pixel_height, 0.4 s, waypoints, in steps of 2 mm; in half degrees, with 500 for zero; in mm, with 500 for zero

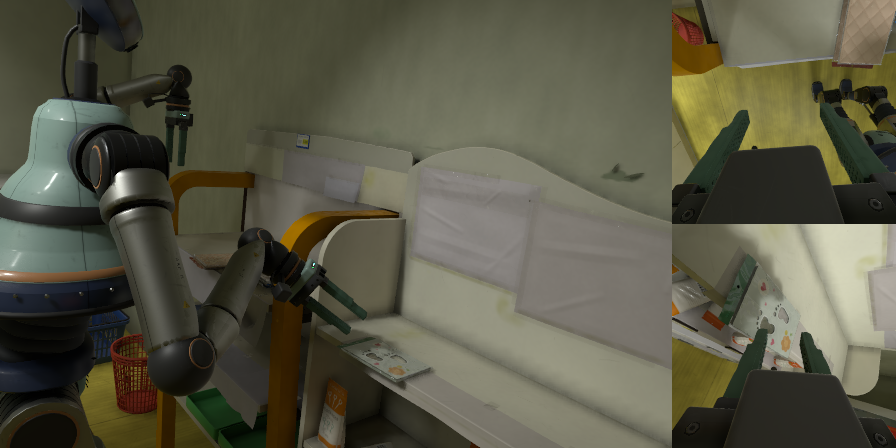R 71 347 909, 83 55 5, 54 -79 -28, 36. L -446 135 1455, 0 100 0, 63 0 -78, 80. Camera 1321, 2 18 98, 99 -11 0

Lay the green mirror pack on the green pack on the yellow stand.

R342342470486474453500 L174159593
